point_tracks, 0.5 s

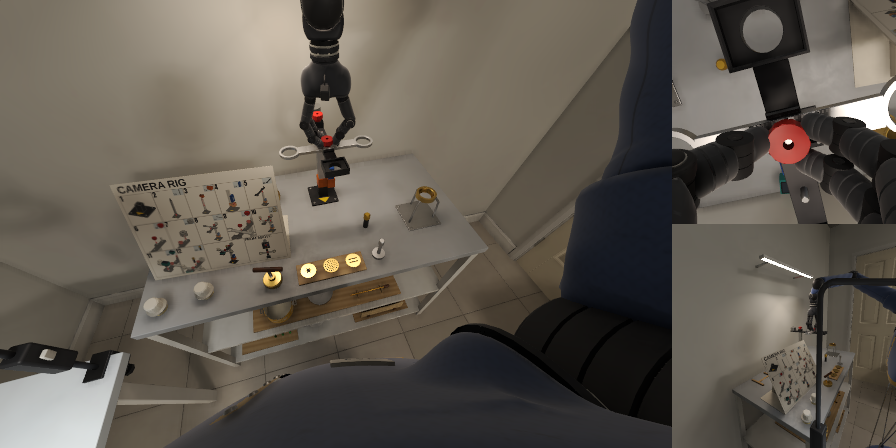R -21 -232 603, 1 62 79, -100 -3 4, 19, tips 0 -21 176, 15 22 177, -15 19 178. Base. Camera 660, 0 -62 -79
0: (325.1, 88.1, 0.508)
1: (334.5, 136.9, 0.602)
2: (320.1, 136.7, 0.603)
3: (0.000, -0.021, 0.176)
4: (0.015, 0.022, 0.177)
5: (-0.015, 0.019, 0.178)
base: (0.000, 0.000, 0.000)

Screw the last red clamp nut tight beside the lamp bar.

0: (324.1, 88.6, 0.504)
1: (328.8, 139.7, 0.592)
2: (323.9, 135.7, 0.604)
3: (0.000, 0.005, 0.164)
4: (0.015, 0.003, 0.170)
5: (-0.015, 0.000, 0.170)
